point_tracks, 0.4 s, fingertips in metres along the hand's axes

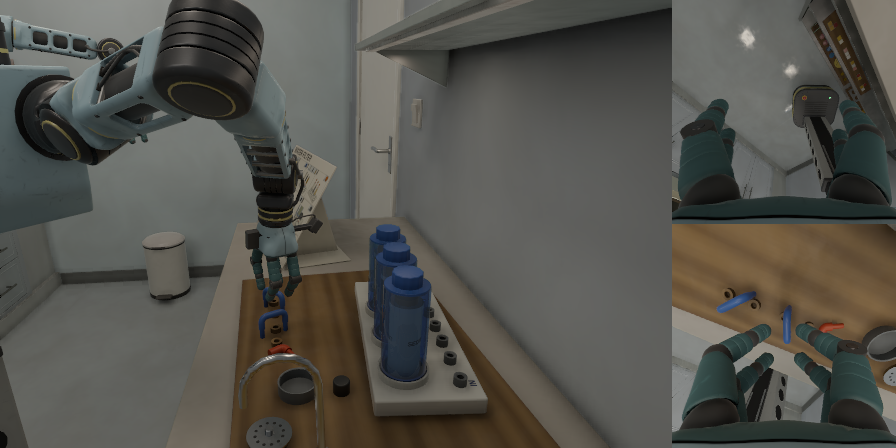R -114 116 797, -7 91 41, 52 38 -76, 24, tips 18 -21 131, 19 20 131, -19 20 131, -19 -20 131. L -593 -244 1202, 0 95 31, 84 17 -52, 112, tips 19 66 131, 19 -66 131, -19 -66 131, -19 66 131. Base. Camera 470, 0 -95 -32
0: (274.4, 227.2, 0.748)
1: (269.1, 279.9, 0.814)
2: (278.9, 291.8, 0.780)
3 thumb: (0.018, -0.021, 0.131)
4 index: (0.019, 0.020, 0.131)
5 middle: (-0.019, 0.020, 0.131)
6 ring: (-0.019, -0.020, 0.131)
10: (116.0, 91.0, 1.164)
11: (137.2, 137.4, 1.168)
12: (109.7, 134.4, 1.236)
13 thumb: (0.019, 0.066, 0.131)
14 index: (0.019, -0.066, 0.131)
15 middle: (-0.019, -0.066, 0.131)
16 ring: (-0.019, 0.066, 0.131)
base: (0.000, 0.000, 0.000)

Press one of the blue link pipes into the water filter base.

0: (271.4, 236.2, 0.757)
1: (265.5, 286.5, 0.826)
2: (276.3, 299.7, 0.790)
3 thumb: (0.018, -0.022, 0.131)
4 index: (0.019, 0.022, 0.131)
5 middle: (-0.019, 0.022, 0.132)
6 ring: (-0.019, -0.022, 0.131)
10: (116.0, 91.0, 1.164)
11: (137.1, 137.4, 1.168)
12: (109.6, 134.4, 1.236)
